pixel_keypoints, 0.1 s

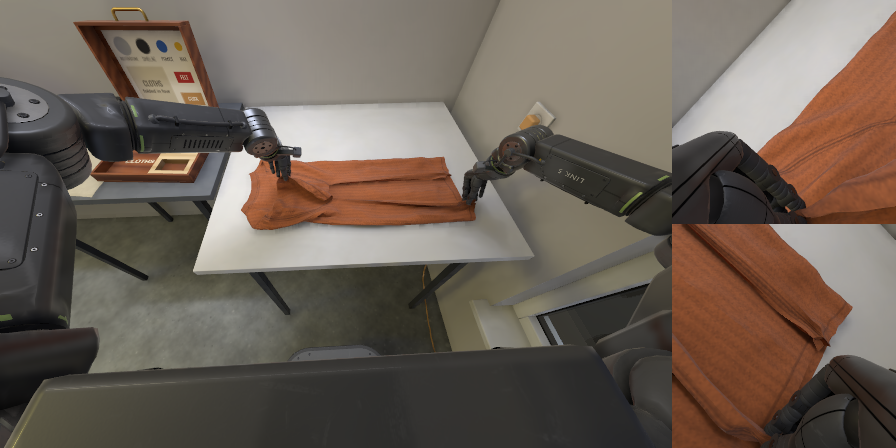R 378 -72 644, 1 82 57, -4 -57 82, 0, tips 13 31 106, 17 44 106, 3 43 106, -11 38 102, -23 40 92. L -145 -142 651, -1 66 75, -5 75 -66, 0, tips 13 -31 105, 19 -43 106, 4 -42 106, -10 -38 102, -23 -40 92. Base. Head -3 56. Camera 1324, 0 -56 -83

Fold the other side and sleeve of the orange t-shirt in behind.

R643400507630464504627459504t502523491i499487495m500494497r500500500l500500500 L443367516449429510450423511t502479491i498512495m500506497r500500500l500500500
